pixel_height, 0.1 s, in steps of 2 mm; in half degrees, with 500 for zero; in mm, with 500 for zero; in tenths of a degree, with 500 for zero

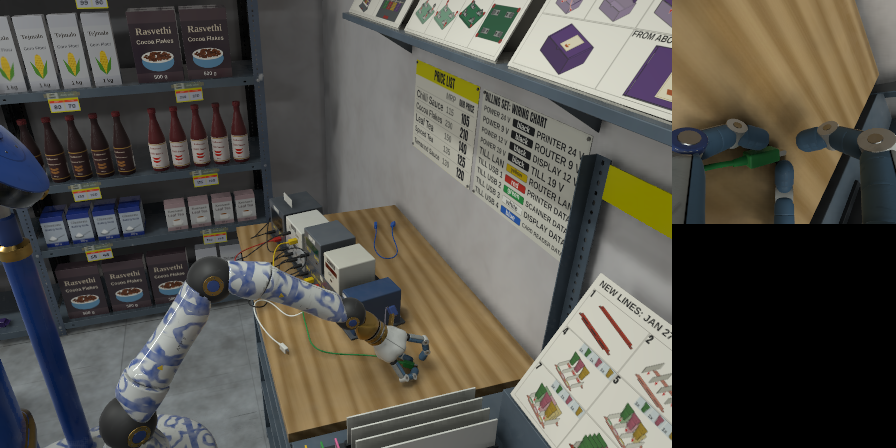R 189 926 1015, 68 72 13, 52 -34 -78, 28, tips 0 -24 132, 18 11 132, -19 11 132. Base. Camera 1790, -1 46 89, 100 2 0

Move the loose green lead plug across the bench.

R417360436500500500501t500498500i500500500m501499500 B500500500
